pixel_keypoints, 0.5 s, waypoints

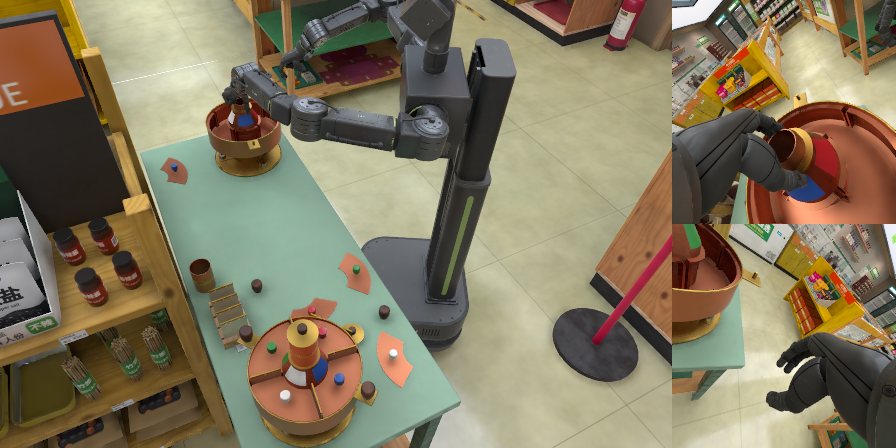R -163 -536 1846, -1 67 74, -96 -20 18, 34, tips 12 16 104, 20 62 105, 5 63 106, -8 34 56, -18 32 50. L -311 -381 1654, 4 61 79, 70 55 -46, 56, tips 15 -8 105, 20 -78 107, 3 -73 106, -9 -36 47, -18 -35 42. Base. Camera 1170, 1 -68 -74

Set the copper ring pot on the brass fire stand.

R453234500461281500450278499t500500500i500500500m500500500l500501500 L397278499413334498397317501t500507499i500495499m500494500r500500500l501501501 B500500500
